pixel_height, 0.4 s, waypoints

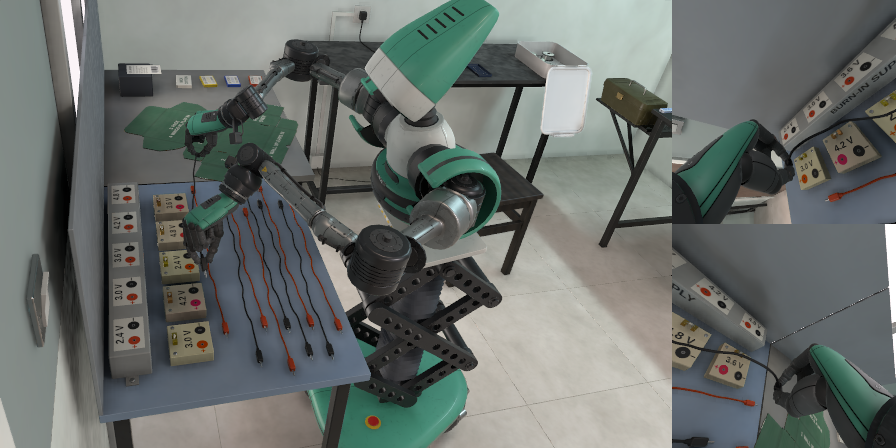R -256 806 1381, -15 94 30, -99 -15 -3, 0, tips 15 36 124, 16 59 125, 6 45 62, -10 43 56, -22 42 51. L -170 800 959, 7 95 -30, 91 6 41, 1, tips 15 -36 124, 16 -59 125, 6 -45 63, -10 -43 56, -22 -42 51. Base. Camera 972, 7 58 81, 99 -12 0

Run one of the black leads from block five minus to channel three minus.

R190149171465512502499t501511496i502489496m500499501r500500500l500500500 L174237176530494516499t501490497i502510497m500500500r500499500l500500500
